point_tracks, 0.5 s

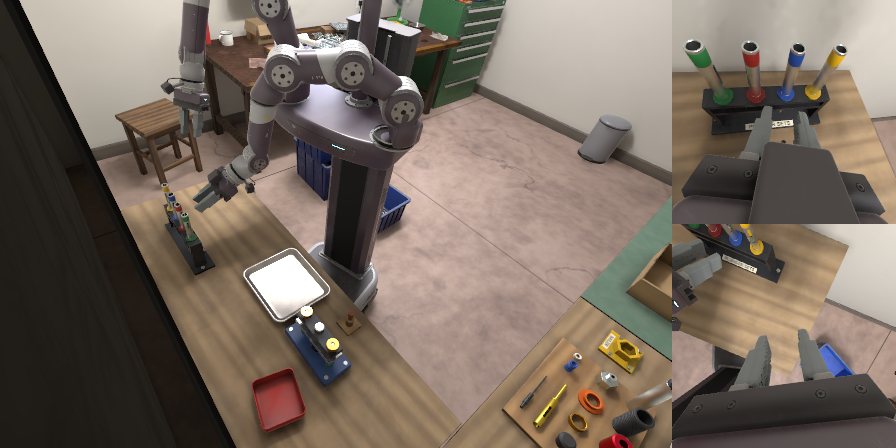R -463 -296 1110, -19 88 43, -94 -29 17, 36. L -409 -63 1043, -79 59 14, -39 -67 63, 31. Base. Camera 1625, 9 -71 -70
0: (190.8, 91.0, 1.058)
1: (197.9, 132.4, 1.105)
2: (182.6, 128.1, 1.115)
10: (228.7, 177.7, 1.026)
11: (197.5, 196.8, 1.059)
12: (199.9, 207.5, 1.027)
base: (0.000, 0.000, 0.000)

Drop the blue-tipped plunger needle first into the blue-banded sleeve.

0: (190.8, 91.0, 1.058)
1: (197.9, 132.4, 1.105)
2: (182.7, 128.0, 1.115)
10: (242.5, 150.5, 0.981)
11: (216.7, 175.4, 1.034)
12: (219.7, 185.8, 1.002)
